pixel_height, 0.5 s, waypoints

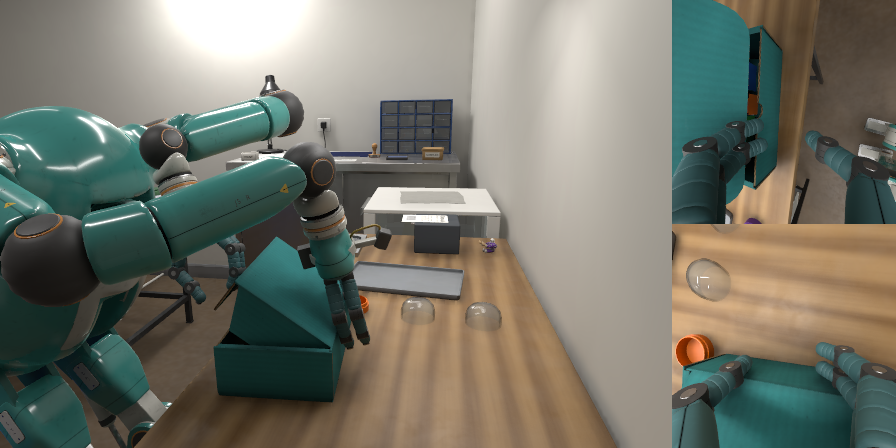R 20 306 642, 25 96 14, 2 14 -99, 70, tips 0 -44 146, 12 42 146, -12 43 146. L -190 269 689, 35 89 -28, -91 40 12, 43, tips 0 32 145, 12 -30 146, -12 -26 146. Base. Camera 363, 0 24 97, 100 2 0

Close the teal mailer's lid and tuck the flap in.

R352318057500500500499t500499500i500500500m500500500 L245293083502498493507t500501500i500499500m500487501 B500500500
